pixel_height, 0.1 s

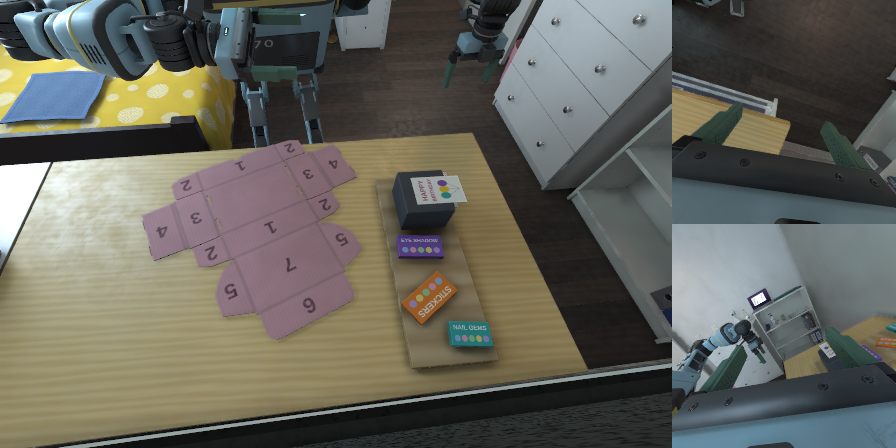R -70 300 544, 100 -2 -2, -2 24 -97, 110. L 376 527 795, 0 100 0, 98 0 21, 110. Base. Camera 653, 2 86 52, 100 -2 0

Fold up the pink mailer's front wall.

R283065339539525498500 B500500500
